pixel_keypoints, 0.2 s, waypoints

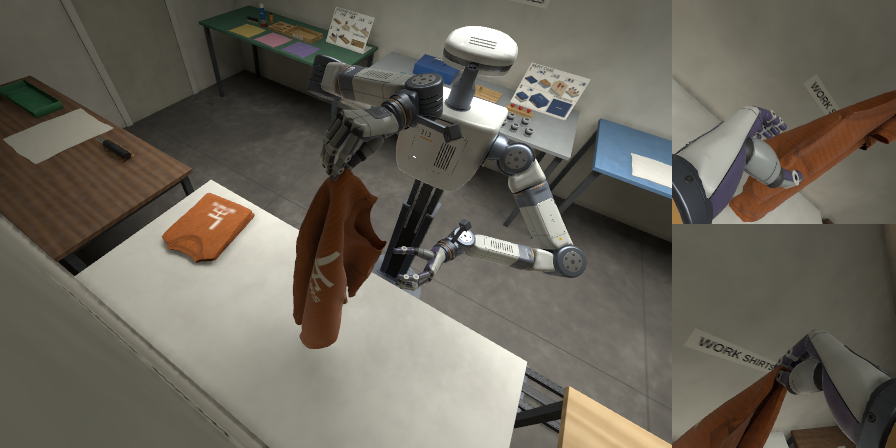R 0 -93 535, -59 75 30, -56 -12 -82, 0, tips 17 41 124, 22 52 126, 4 47 125, -12 47 122, -28 49 110. L 175 110 829, -100 -7 -4, 3 -77 63, 70, tips 15 -4 124, 21 -90 126, 4 -89 125, -12 -90 121, -28 -92 108. Base. Camera 1183, 7 -63 -77

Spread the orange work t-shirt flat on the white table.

R542333501t504538478i497475487m501490494r500500500l500500500 L597568489553543488555582494t500501500i500500499m500500500l500501500
